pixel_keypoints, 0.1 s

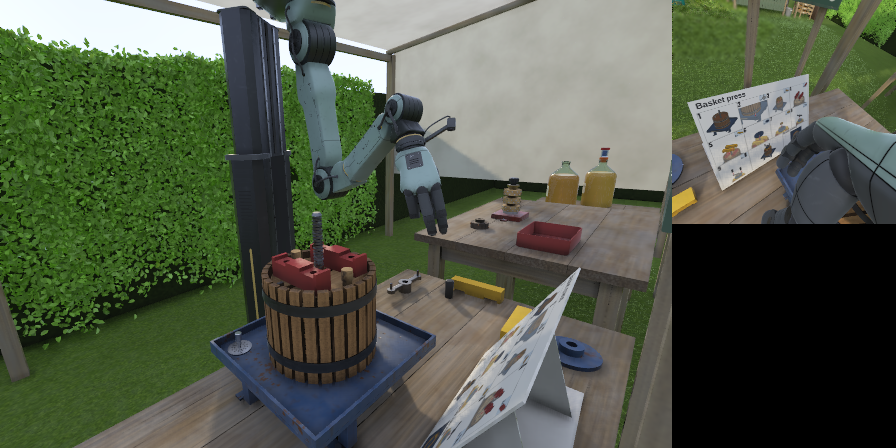R 224 -10 730, 31 86 39, -18 46 -87, 56, tips 19 19 149, 31 94 150, 8 94 150, -13 49 80. Base. Camera 519, -3 -97 -26

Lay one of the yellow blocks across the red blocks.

R603427492605486507615513500t500500500i500499500m500500500r500500500 B500500500
